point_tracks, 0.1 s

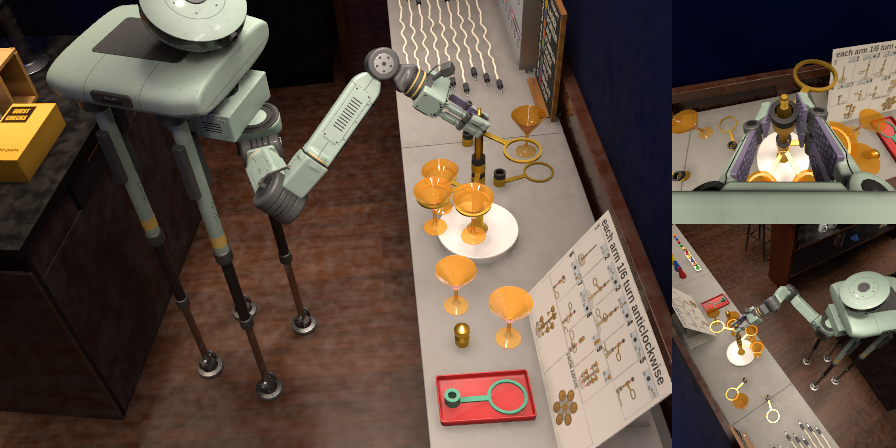R 309 -223 1585, 87 47 17, -25 70 -67, 29. Base. Camera 2209, -12 -70 -70
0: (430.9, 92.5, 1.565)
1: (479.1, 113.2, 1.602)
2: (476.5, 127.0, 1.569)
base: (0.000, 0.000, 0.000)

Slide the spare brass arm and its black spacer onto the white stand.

0: (431.5, 105.5, 1.588)
1: (478.1, 129.6, 1.616)
2: (477.1, 135.3, 1.602)
